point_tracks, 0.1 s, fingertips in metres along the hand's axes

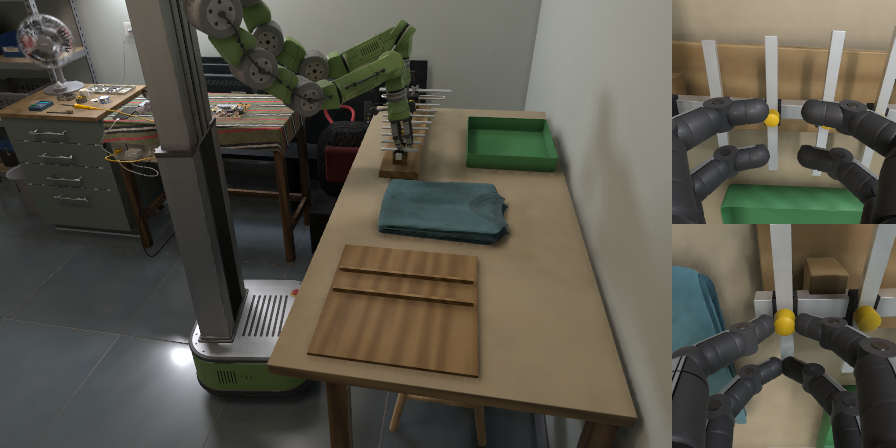R 223 -262 1689, 22 84 49, 21 -54 82, 12, tips 18 -13 146, 18 15 146, -18 4 146, -18 -8 146. L 222 -405 1832, 3 84 54, 19 -54 82, 20, tips 18 18 130, 18 -18 130, -18 -18 130, -18 18 130. Base. Camera 827, -4 -84 -54
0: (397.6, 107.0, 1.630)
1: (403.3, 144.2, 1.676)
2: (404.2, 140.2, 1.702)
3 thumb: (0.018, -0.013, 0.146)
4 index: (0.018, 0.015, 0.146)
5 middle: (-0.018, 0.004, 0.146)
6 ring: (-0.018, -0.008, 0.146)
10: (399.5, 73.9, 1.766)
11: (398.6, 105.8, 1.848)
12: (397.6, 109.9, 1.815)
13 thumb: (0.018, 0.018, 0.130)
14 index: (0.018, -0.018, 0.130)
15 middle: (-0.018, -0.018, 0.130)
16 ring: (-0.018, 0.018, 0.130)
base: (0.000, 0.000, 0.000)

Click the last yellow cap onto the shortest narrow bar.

0: (397.8, 107.4, 1.630)
1: (403.4, 144.6, 1.675)
2: (404.5, 140.4, 1.703)
3 thumb: (0.018, -0.014, 0.146)
4 index: (0.018, 0.016, 0.146)
5 middle: (-0.018, 0.005, 0.146)
6 ring: (-0.018, -0.009, 0.146)
13 thumb: (0.018, 0.017, 0.130)
15 middle: (-0.018, -0.017, 0.130)
16 ring: (-0.018, 0.017, 0.130)
